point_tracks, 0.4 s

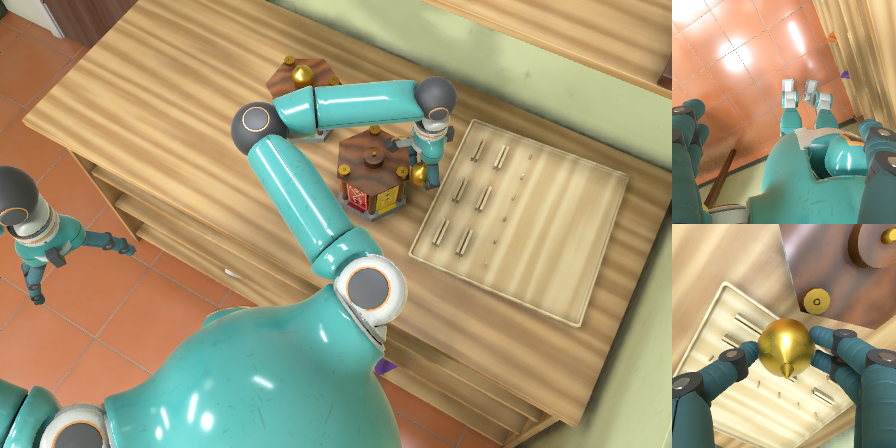R 176 -104 1259, 4 45 89, -23 -86 45, 41, tips 0 -29 145, 12 29 147, -12 29 146. L -392 71 965, 3 45 89, 88 -43 19, 126, tips 0 75 145, 12 -74 147, -12 -74 147. Base. Camera 1257, -3 -45 -89
0: (428.1, 136.6, 1.152)
1: (427.1, 183.7, 1.245)
2: (418.3, 158.7, 1.273)
3: (0.000, -0.029, 0.145)
4: (0.012, 0.029, 0.147)
5: (-0.012, 0.029, 0.146)
10: (46.5, 235.5, 0.858)
11: (125.7, 248.3, 0.979)
12: (34.9, 290.5, 0.952)
13: (0.000, 0.075, 0.145)
14: (0.012, -0.074, 0.147)
15: (-0.012, -0.074, 0.147)
base: (0.000, 0.000, 0.000)

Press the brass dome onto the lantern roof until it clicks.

0: (382.6, 108.1, 1.162)
1: (383.7, 153.8, 1.258)
2: (377.8, 135.5, 1.279)
3: (0.000, -0.007, 0.138)
4: (0.012, 0.011, 0.142)
5: (-0.012, 0.011, 0.141)
10: (46.6, 235.7, 0.858)
11: (125.8, 248.4, 0.979)
12: (35.0, 290.7, 0.952)
